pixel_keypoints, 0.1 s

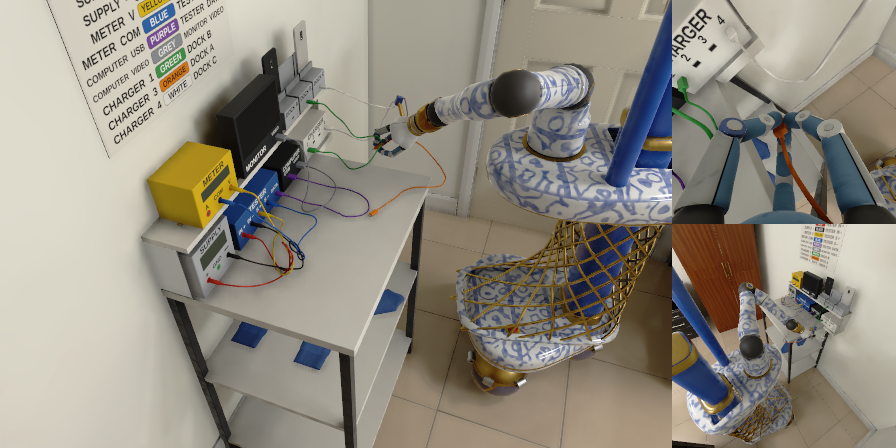R 130 -232 1596, -56 22 79, 80 39 46, 4, tips 0 -11 146, 7 4 145, -9 6 146. Base. Camera 1749, -4 -74 -67

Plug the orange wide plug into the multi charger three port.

R567359501537376500541379498t499511494i497498498m511486491 B500500500
